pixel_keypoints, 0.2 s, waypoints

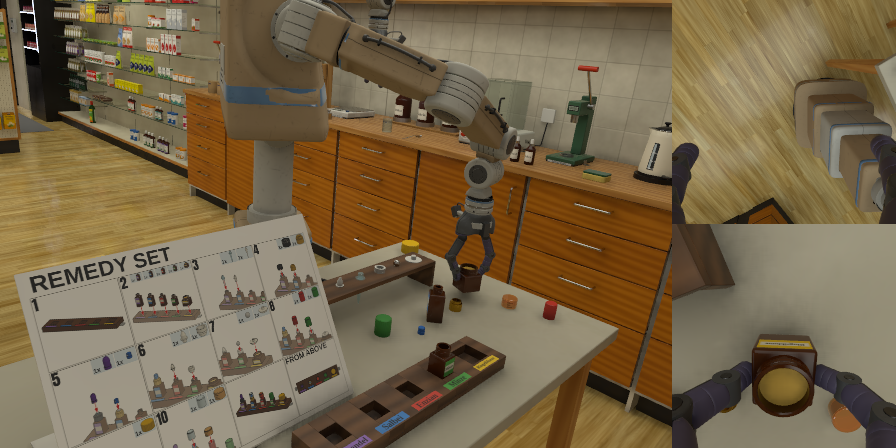R 298 111 1233, -6 94 33, 93 -6 35, 40, tips 0 -29 146, 0 28 146. L 115 -437 1671, -7 94 33, 23 33 -91, 126, tips 0 75 146, 0 -74 147. Base. Camera 547, 6 -94 -33

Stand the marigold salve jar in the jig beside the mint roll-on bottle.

R640481476625561475639556478t500520494i500471490 L540224500 B500500500
